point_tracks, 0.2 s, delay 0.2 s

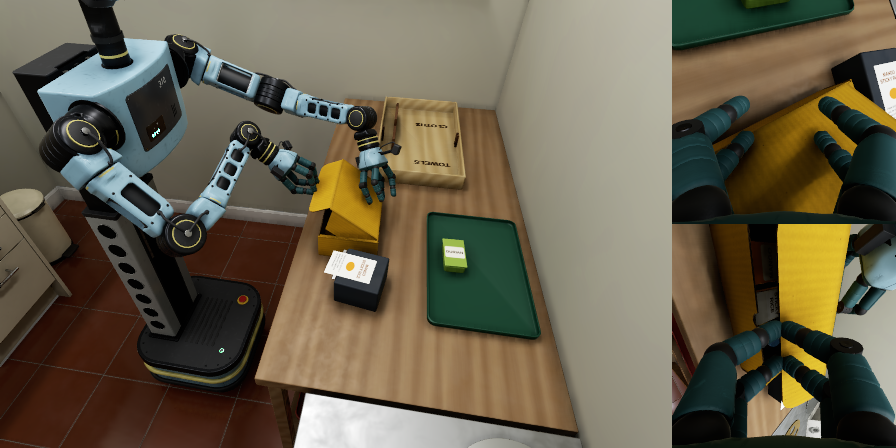R -63 -107 1106, 78 53 34, 61 -50 -61, 0, tips 19 -7 130, 19 4 129, -19 5 129, -19 -7 130. L 128 -80 1125, 26 96 11, -55 24 -80, 59, tips 19 38 131, 19 -38 131, -19 -37 131, -19 38 131. Base. Camera 1679, 0 -73 -69
0: (276.5, 159.0, 1.065)
1: (310.3, 186.3, 1.112)
2: (314.4, 182.3, 1.099)
3: (0.019, -0.007, 0.130)
4: (0.019, 0.004, 0.129)
5: (-0.019, 0.005, 0.129)
6: (-0.019, -0.007, 0.130)
10: (369.9, 153.0, 1.113)
11: (373.8, 197.2, 1.094)
12: (386.6, 192.2, 1.157)
13: (0.019, 0.038, 0.131)
14: (0.019, -0.038, 0.131)
15: (-0.019, -0.037, 0.131)
16: (-0.019, 0.038, 0.131)
base: (0.000, 0.000, 0.000)

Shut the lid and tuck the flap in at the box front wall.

0: (285.7, 169.0, 1.082)
1: (318.8, 195.3, 1.129)
2: (322.9, 191.3, 1.117)
3: (0.019, -0.003, 0.129)
4: (0.019, -0.001, 0.127)
5: (-0.019, 0.000, 0.128)
6: (-0.019, 0.002, 0.127)
10: (366.8, 154.5, 1.119)
11: (372.2, 198.3, 1.098)
12: (385.8, 192.7, 1.160)
14: (0.019, -0.037, 0.131)
15: (-0.019, -0.039, 0.132)
